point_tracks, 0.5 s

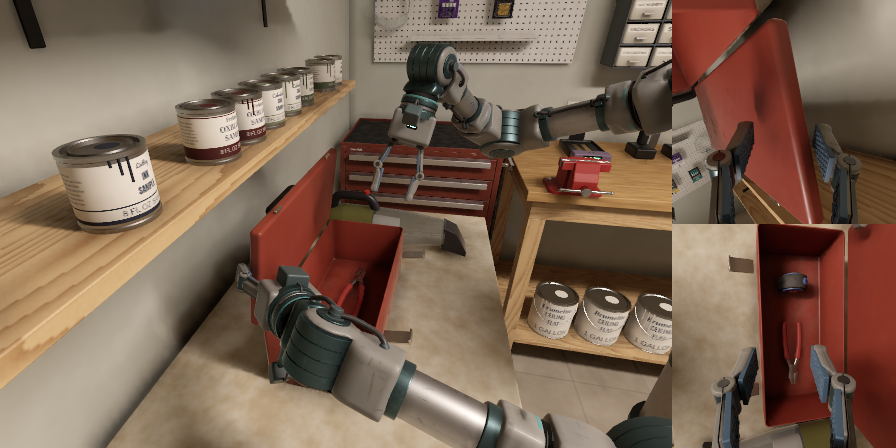R 102 -63 698, -28 94 18, -94 -30 13, 50. L -110 78 599, -43 -24 87, -88 -11 -47, 56. Camera 570, -2 -88 -48
0: (412.6, 121.4, 0.677)
1: (410.7, 193.6, 0.694)
2: (373.1, 182.3, 0.703)
10: (289.3, 307.3, 0.494)
11: (238.8, 272.7, 0.581)
12: (286.4, 275.2, 0.616)

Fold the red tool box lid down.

0: (411.8, 122.5, 0.679)
1: (409.9, 194.4, 0.696)
2: (372.4, 183.2, 0.705)
10: (312.2, 314.9, 0.479)
11: (263.4, 270.6, 0.567)
12: (298.7, 288.0, 0.600)
